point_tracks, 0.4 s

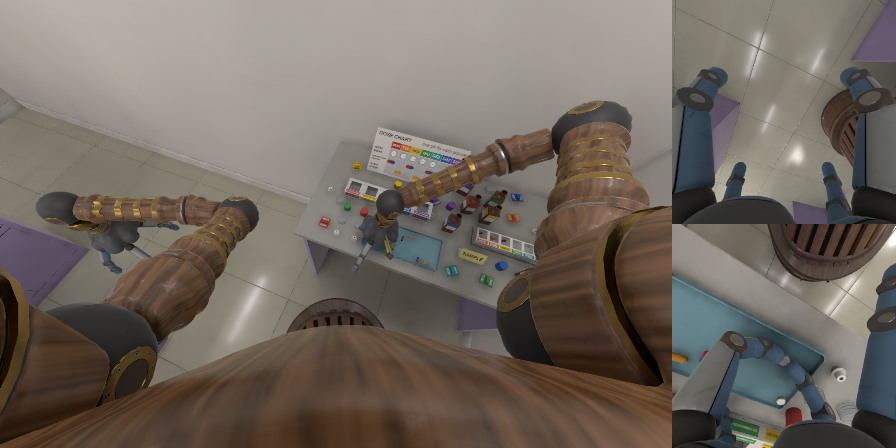R 155 70 897, 0 45 89, -80 -53 27, 10, tips 0 -14 164, 146 0 157, 0 16 164, -146 0 158. L -681 86 815, 0 44 90, 67 -66 33, 195, tips 0 110 179, 110 0 179, 0 -110 179, -110 0 179. Camera 839, 0 -44 -90
0: (379.4, 227.6, 0.790)
1: (377.3, 242.7, 0.893)
2: (370.9, 238.5, 0.901)
3: (0.000, -0.014, 0.164)
4: (0.146, 0.000, 0.157)
5: (0.000, 0.016, 0.164)
6: (-0.146, 0.000, 0.158)
10: (117.6, 233.3, 0.707)
11: (173.3, 226.8, 0.851)
12: (116.6, 268.6, 0.779)
13: (0.000, 0.110, 0.179)
14: (0.110, 0.000, 0.179)
15: (0.000, -0.110, 0.179)
16: (-0.110, 0.000, 0.179)

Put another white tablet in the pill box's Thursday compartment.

0: (379.9, 226.0, 0.779)
1: (377.5, 241.4, 0.882)
2: (371.5, 237.5, 0.890)
3: (0.000, -0.013, 0.162)
4: (0.138, 0.000, 0.164)
5: (0.000, 0.014, 0.161)
6: (-0.135, 0.000, 0.166)
10: (117.7, 233.3, 0.707)
11: (173.3, 226.7, 0.851)
12: (116.6, 268.5, 0.779)
